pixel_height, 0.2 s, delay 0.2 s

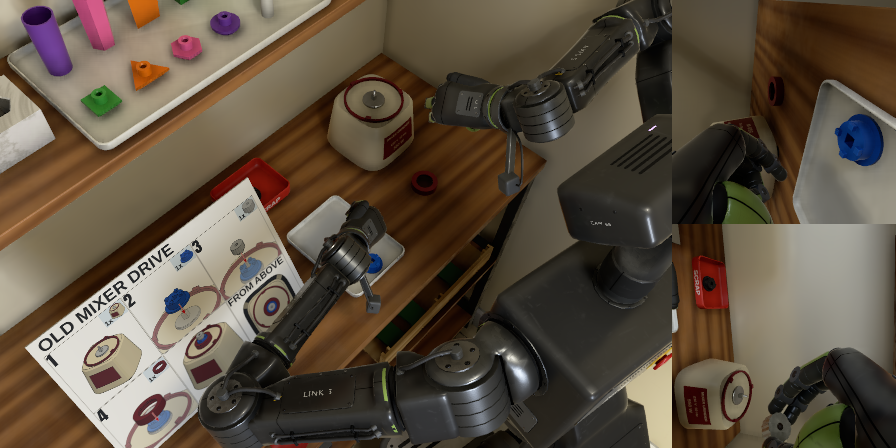R 202 790 730, 14 76 63, -97 -1 23, 17, tips 14 30 124, 24 62 125, 6 61 125, -10 43 56, -22 42 51. L 42 1079 696, -40 74 54, -80 0 -60, 31, tips 15 -15 124, 14 -79 125, 6 -44 74, -10 -40 66, -22 -39 59. Base. Camera 1144, 1 84 55, 100 -1 0

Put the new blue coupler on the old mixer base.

R454114354500500500485t500511497i499493498m500495498r500500500l501500500 L360239062500511500501t500500500m500500500r500500500l500500500 B500500500
